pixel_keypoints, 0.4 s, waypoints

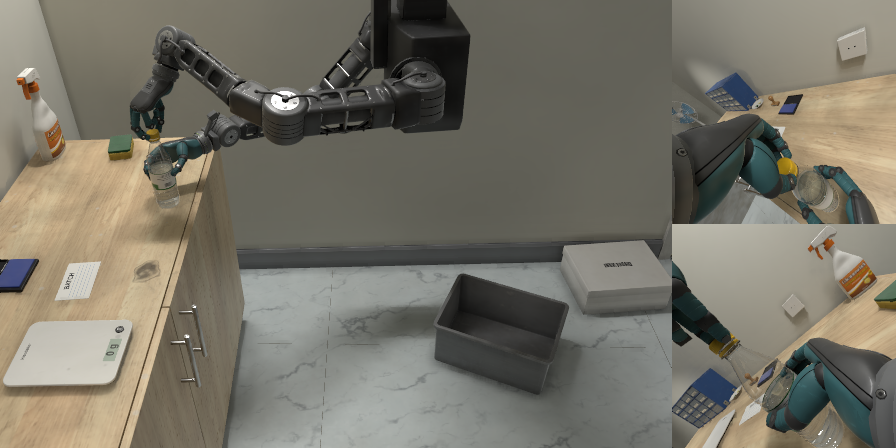R -453 -138 1695, -19 72 -66, -98 -10 18, 54, tips 15 11 125, 20 80 125, 4 80 125, -13 81 121. L -457 -232 1627, 3 80 60, 66 -47 58, 23, tips 16 -29 124, 24 -66 125, 6 -68 125, -10 -40 60. Base. Camera 1804, -3 -80 -61

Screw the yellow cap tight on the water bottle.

R342375500336421501316417499t502533493i500482497m500490498r500496499 L308294500323360493313361508t501472489i498512496m500515494r500499497
